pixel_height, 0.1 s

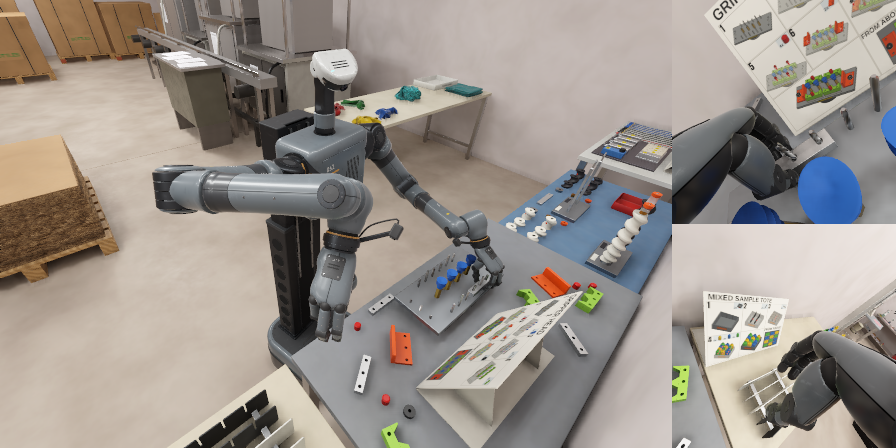R 15 492 352, 1 100 0, -32 1 -95, 44, tips 17 16 124, 26 77 125, 6 77 125, -13 40 66. L 531 820 748, -1 100 -3, -64 2 77, 19, tips 17 -28 124, 25 -63 126, 6 -64 125, -14 -43 56. Base. Camera 898, 1 61 79, 100 -2 0

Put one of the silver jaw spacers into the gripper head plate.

R337319406500500500499t500500500i500500500m500499500r500500500 L481282077500500500503t500502500i500499500m500498500r500500500 B500500500
